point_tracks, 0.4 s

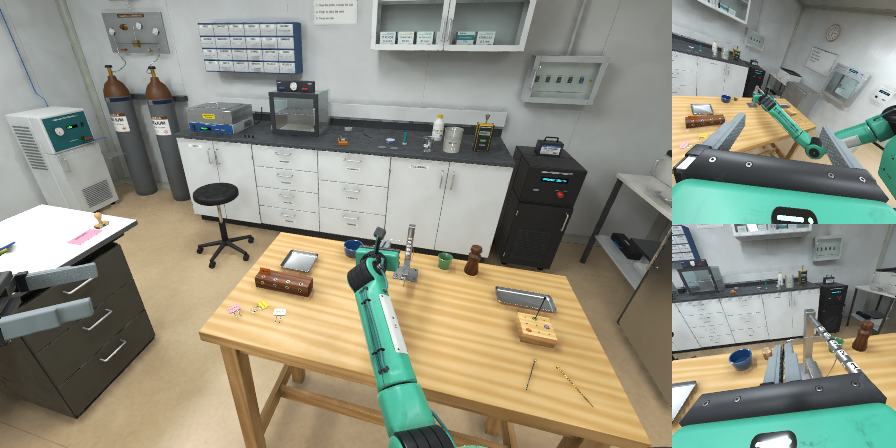R 146 62 960, 36 -31 88, 93 8 -35, 4. L -323 82 417, 84 -16 52, 54 24 -81, 110. Camera 704, 0 -87 -50
0: (374.6, 260.6, 0.854)
1: (380.8, 243.5, 0.964)
2: (388.8, 244.4, 0.956)
10: (-54.9, 316.7, 0.355)
11: (77.5, 310.3, 0.364)
12: (85.8, 269.4, 0.469)

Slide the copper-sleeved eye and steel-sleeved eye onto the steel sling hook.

0: (370.9, 269.2, 0.874)
1: (379.5, 254.9, 0.985)
2: (385.8, 254.0, 0.976)
10: (-55.0, 316.7, 0.355)
11: (77.4, 310.4, 0.365)
12: (85.7, 269.3, 0.469)
